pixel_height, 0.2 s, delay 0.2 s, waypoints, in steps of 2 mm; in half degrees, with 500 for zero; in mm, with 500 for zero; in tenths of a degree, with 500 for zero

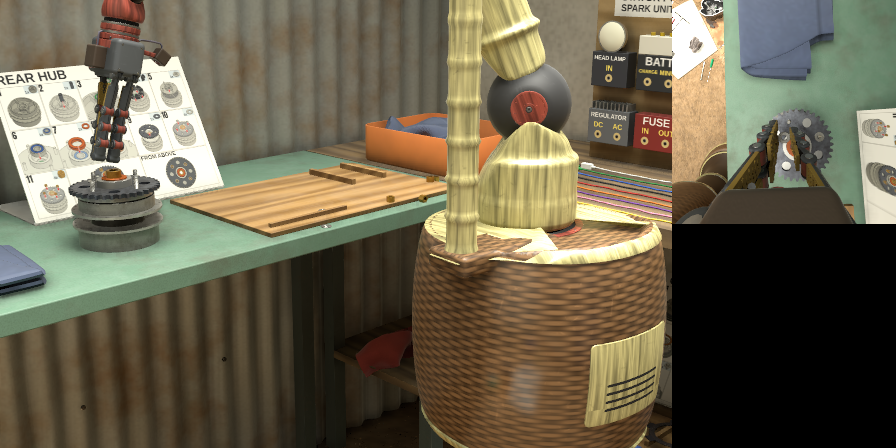R -387 296 1512, -19 97 -17, -66 1 75, 18. Base. Camera 1306, 0 27 96, 100 1 0

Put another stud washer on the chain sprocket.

R082164493499500501498 B499500500
